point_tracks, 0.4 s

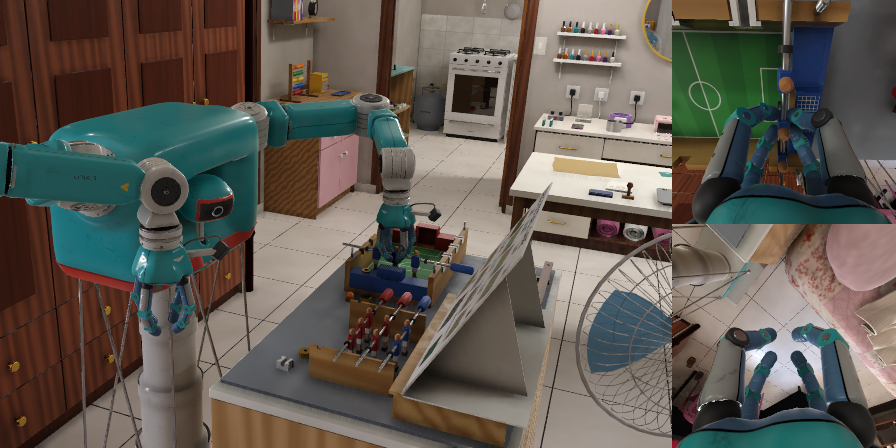R -257 147 1039, -4 94 33, -38 29 -88, 27, tips 0 -20 123, 21 0 123, 0 20 123, -21 0 123. L 133 71 1555, 1 95 32, 41 29 -87, 15, tips 0 13 123, 15 0 123, 0 -15 122, -13 0 123. Base. Camera 675, 4 -94 -33
0: (160.6, 246.5, 1.000)
1: (172.9, 314.8, 1.059)
2: (154.0, 327.6, 1.018)
3: (0.000, -0.020, 0.123)
4: (0.021, 0.000, 0.123)
5: (0.000, 0.020, 0.123)
6: (-0.021, 0.000, 0.123)
10: (395.2, 203.8, 1.516)
11: (398.0, 257.3, 1.540)
12: (390.7, 252.2, 1.570)
13: (0.000, 0.013, 0.123)
14: (0.015, 0.000, 0.123)
15: (0.000, -0.015, 0.122)
16: (-0.013, 0.000, 0.123)
base: (0.000, 0.000, 0.000)

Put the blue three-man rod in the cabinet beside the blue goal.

0: (160.6, 246.6, 1.000)
1: (172.9, 314.8, 1.059)
2: (154.0, 327.7, 1.018)
4: (0.020, 0.000, 0.123)
5: (0.000, 0.021, 0.124)
10: (394.6, 206.2, 1.523)
11: (396.7, 258.5, 1.552)
12: (392.3, 255.7, 1.569)
13: (0.001, 0.003, 0.118)
14: (0.001, 0.000, 0.115)
15: (0.005, -0.003, 0.117)
16: (-0.006, 0.000, 0.120)
